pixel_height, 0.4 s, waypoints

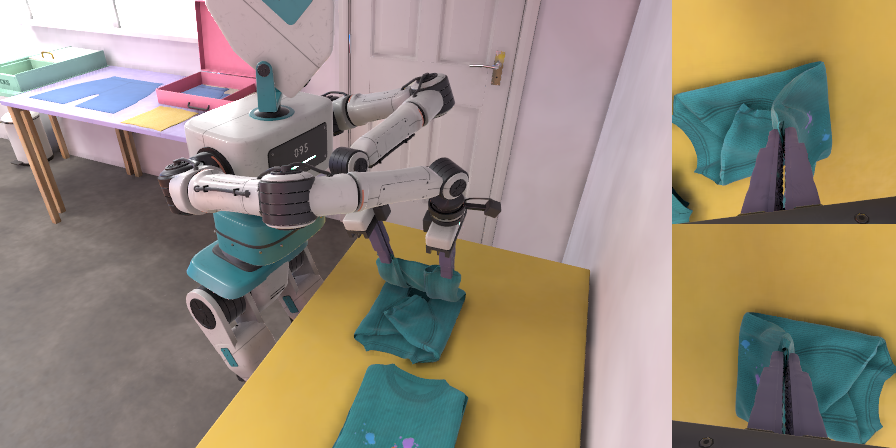R 234 654 827, 15 97 20, -43 24 -87, 4. L 106 653 880, 33 94 10, 42 -24 88, 4. Base. Camera 811, -1 54 84, 100 1 0

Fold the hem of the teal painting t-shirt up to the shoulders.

R441282142496503502497 L382267144496503502498 B500500500
